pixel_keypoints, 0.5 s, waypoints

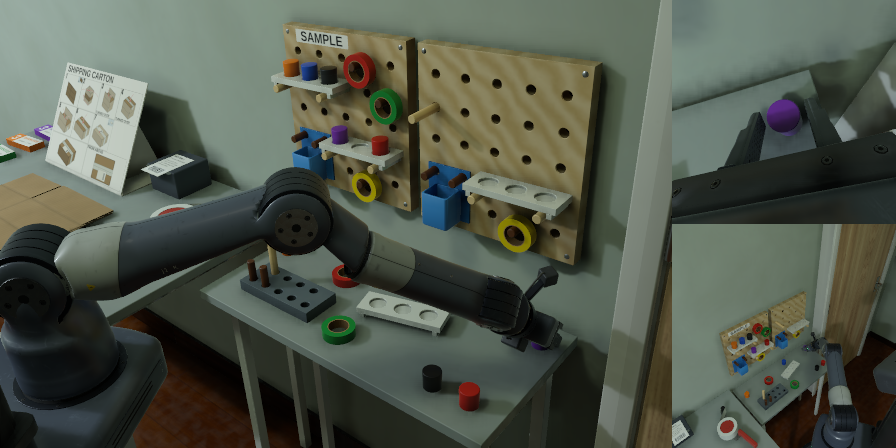R 358 192 1182, 54 33 77, 73 27 -63, 47. Camera 793, -8 -87 -48

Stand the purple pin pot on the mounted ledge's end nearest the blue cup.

R679640500697659488708665513
